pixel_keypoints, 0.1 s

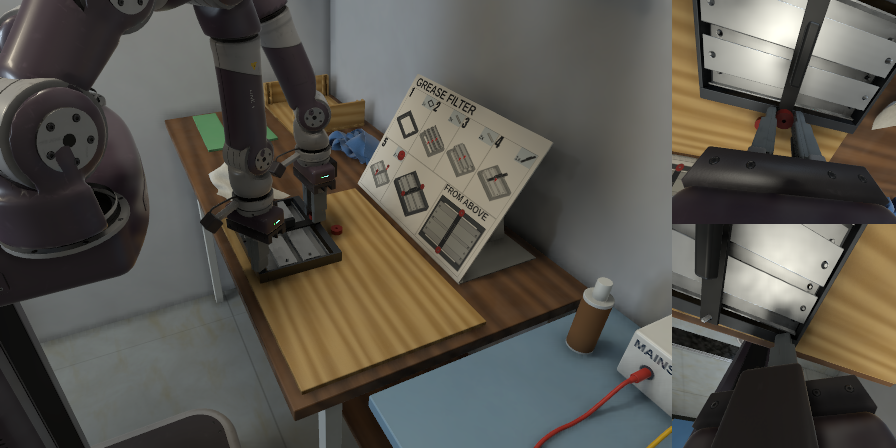R -142 71 904, -1 83 56, 85 30 -43, 0. L -44 -25 1024, 1 83 56, -49 -49 72, 24. Base. Camera 613, 0 -83 -56

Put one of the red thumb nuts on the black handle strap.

R418475501419554501427559501 L476405499478475498477487501 B500500500
